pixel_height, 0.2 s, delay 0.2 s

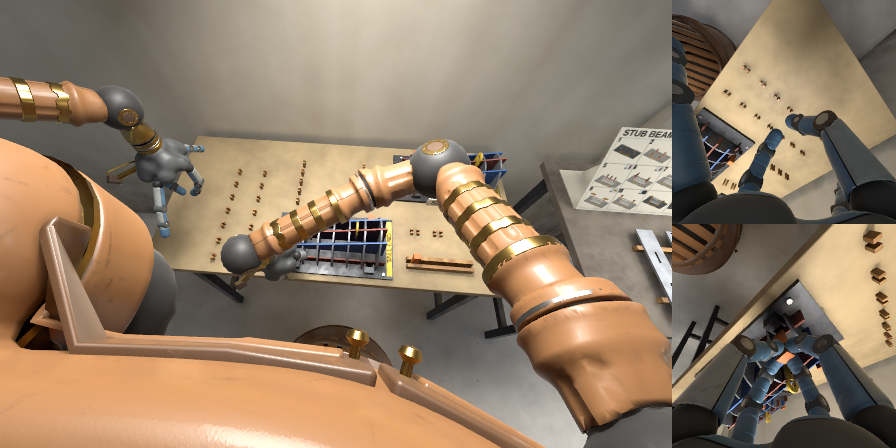R -138 770 307, 17 91 37, 2 -37 93, 11, tips 0 -14 177, 17 -1 178, 0 17 178, -17 1 178. L -430 651 458, 0 100 0, -100 0 8, 13, tips 0 17 179, 146 0 158, 0 -16 178, -146 0 157. Base. Head 17 62. Camera 867, 0 88 47, 100 0 0

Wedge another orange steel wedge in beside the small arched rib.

R289254088498501500489t500525482i460503470m499460468r539502470 L186190216500500500501t500500500i500500500m500500500r500500500 B500500500 E500500
